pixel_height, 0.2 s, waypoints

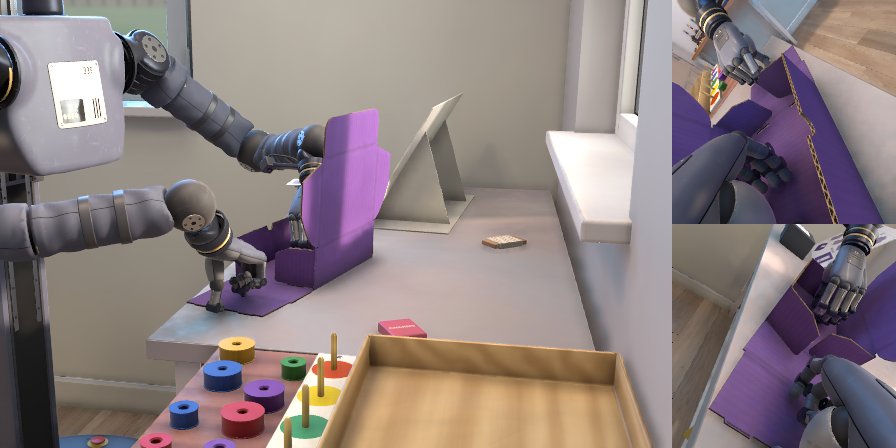R -161 436 1252, 4 100 7, 45 -8 89, 31, tips 16 15 107, 16 79 108, 6 44 75, -10 40 66, -22 39 60. L -45 418 1482, 17 98 -7, 28 2 96, 41, tips 14 -18 124, 21 -74 125, 4 -76 125, -13 -76 122, -27 -78 109. Base. Camera 436, 0 24 97, 100 0 0

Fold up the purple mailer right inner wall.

R234305000500500500499t500501500i500500500m500500500r500500500l500500500 L310264000503500501504t505498500i500489502m500500500r500500500l500501500 B500500500
